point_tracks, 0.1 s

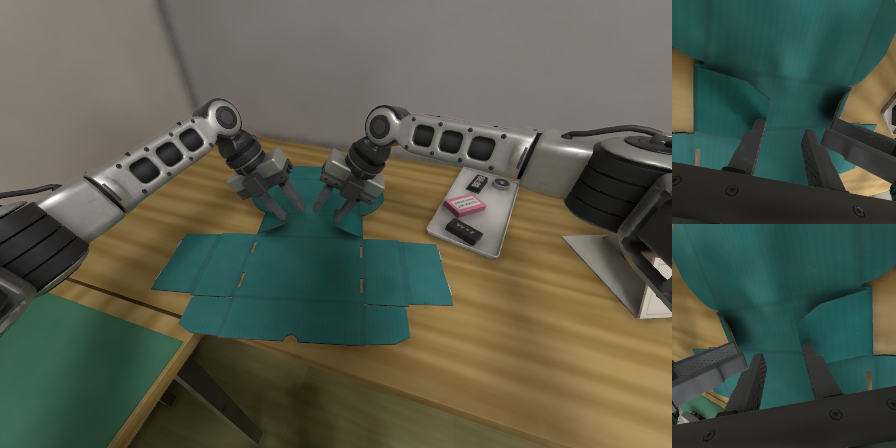R -16 -27 558, -48 62 62, 87 39 29, 40. L -96 -30 562, 48 66 57, 87 -31 -37, 40. Base. Head -4 43. Camera 1240, 0 -73 -68
0: (358.6, 167.0, 0.484)
1: (314.5, 204.2, 0.549)
2: (340.1, 216.0, 0.567)
10: (251.4, 163.4, 0.493)
11: (301.1, 203.8, 0.551)
12: (277.7, 213.4, 0.574)
base: (0.000, 0.000, 0.000)
head: (-0.068, 0.749)

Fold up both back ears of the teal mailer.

0: (377.1, 144.8, 0.437)
1: (335.1, 194.1, 0.511)
2: (364.3, 203.6, 0.522)
10: (226.7, 140.9, 0.451)
11: (276.0, 192.4, 0.518)
12: (249.2, 199.4, 0.534)
